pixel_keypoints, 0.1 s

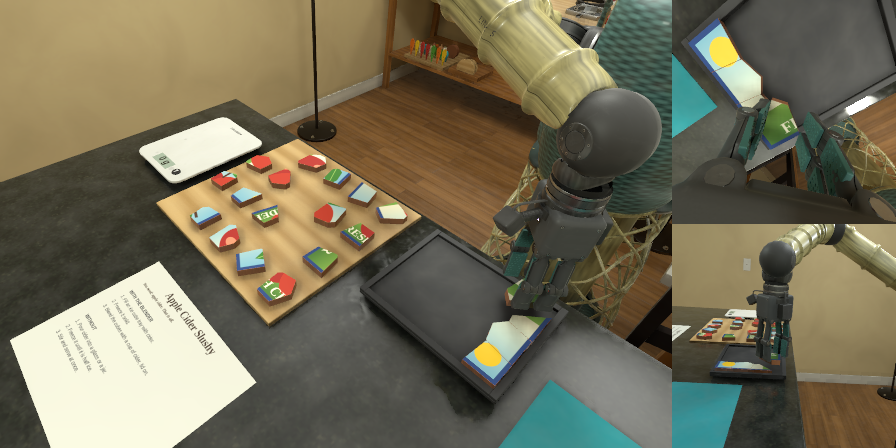R 265 80 567, -1 74 68, 11 -67 73, 46. Camera 505, 0 -73 -68

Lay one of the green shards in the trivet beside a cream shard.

R730494501702617503692566497
